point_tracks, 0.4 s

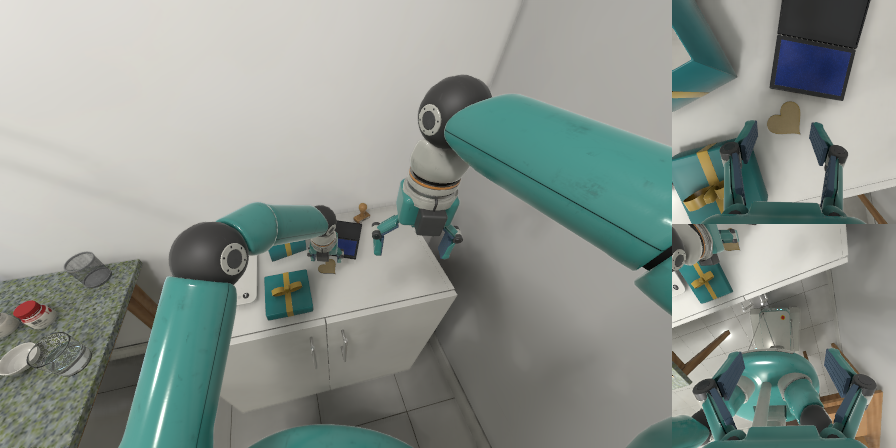R 125 47 443, 0 70 71, 100 5 -5, 96. L -30 102 802, 2 47 88, 100 5 -5, 66. Camera 700, 0 -70 -71
0: (426.4, 195.8, 0.357)
1: (374.2, 249.3, 0.445)
2: (443.7, 252.9, 0.440)
10: (322.9, 240.3, 0.696)
11: (339.4, 257.2, 0.800)
12: (311.3, 255.6, 0.804)

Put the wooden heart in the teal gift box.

10: (323.1, 242.8, 0.705)
11: (339.4, 259.1, 0.809)
12: (311.7, 257.5, 0.813)
